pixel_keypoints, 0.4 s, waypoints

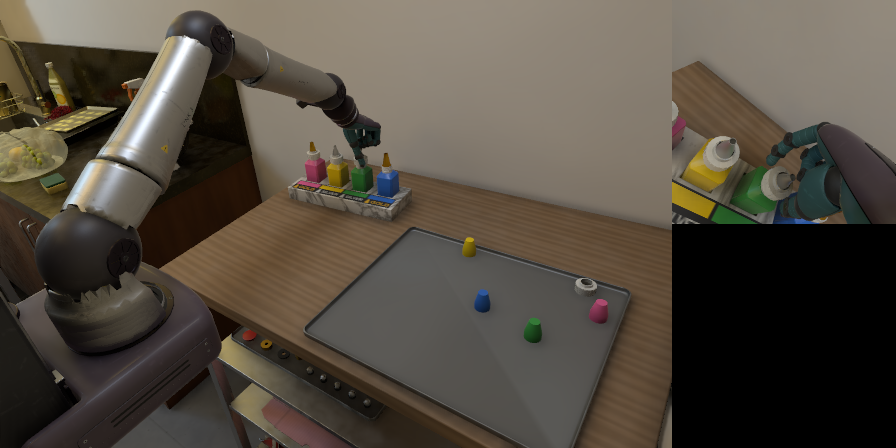R 62 -171 1204, 13 84 53, 58 -50 65, 14, tips -4 26 125, 34 66 126, 6 45 69, -10 42 62, -22 40 56. Base. Camera 627, -11 -84 -53

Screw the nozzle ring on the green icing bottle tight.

R518331500521401504526397496t512513500i492485497m500500500r500500500l500500500 B500500500
